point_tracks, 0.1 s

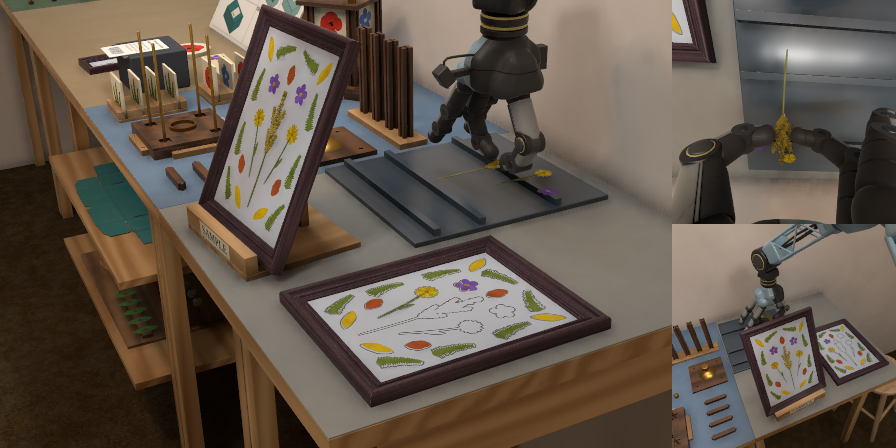R 219 -84 1298, 4 89 45, -42 -40 82, 18, tips 0 -23 158, 30 116 164, 0 18 160, -30 118 162. Camera 560, -4 -90 -44
0: (501.1, 74.9, 1.243)
1: (505.7, 165.4, 1.282)
2: (489.9, 155.7, 1.313)
3: (0.000, -0.023, 0.158)
4: (0.030, 0.116, 0.164)
5: (0.000, 0.018, 0.160)
6: (-0.030, 0.118, 0.162)

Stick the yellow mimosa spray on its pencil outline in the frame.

0: (493.4, 85.3, 1.197)
1: (495.8, 178.2, 1.239)
2: (481.4, 168.4, 1.266)
3: (0.000, -0.022, 0.158)
4: (0.030, 0.121, 0.160)
5: (0.000, 0.016, 0.159)
